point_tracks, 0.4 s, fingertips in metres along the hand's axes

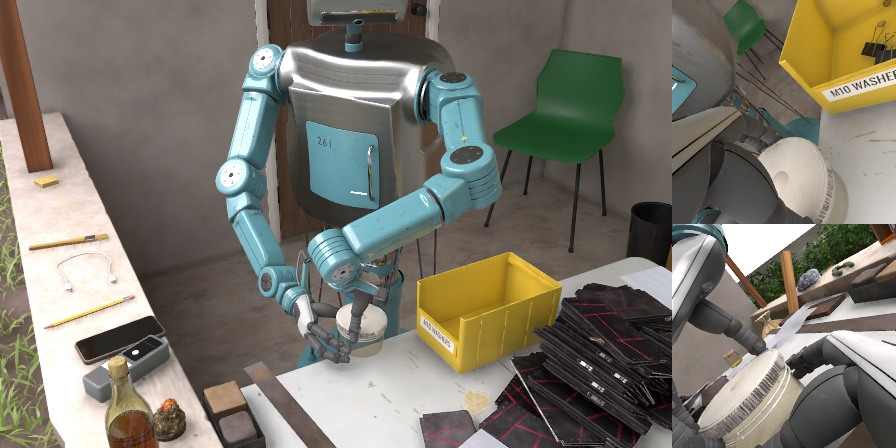R 33 211 1270, 94 28 -20, -31 45 -84, 96, tips 15 -12 123, 21 106 124, 4 106 125. L 53 184 1250, 1 89 46, -40 42 -81, 86, tips 15 2 125, 21 -98 125, 4 -99 125. Camera 816, -1 -89 -46
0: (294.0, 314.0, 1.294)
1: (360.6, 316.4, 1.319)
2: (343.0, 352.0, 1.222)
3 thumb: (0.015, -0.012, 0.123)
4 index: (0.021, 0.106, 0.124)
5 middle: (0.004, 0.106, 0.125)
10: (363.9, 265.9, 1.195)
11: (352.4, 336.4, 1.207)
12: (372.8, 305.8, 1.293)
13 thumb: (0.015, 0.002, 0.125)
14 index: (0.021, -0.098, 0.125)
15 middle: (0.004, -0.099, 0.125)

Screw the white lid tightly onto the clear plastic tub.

0: (296.7, 314.9, 1.293)
1: (363.3, 317.3, 1.318)
2: (346.0, 353.0, 1.220)
10: (363.9, 265.5, 1.196)
11: (368.4, 334.8, 1.211)
12: (358.0, 306.7, 1.291)
13 thumb: (0.018, -0.043, 0.121)
14 index: (0.020, -0.064, 0.125)
15 middle: (0.004, -0.085, 0.125)
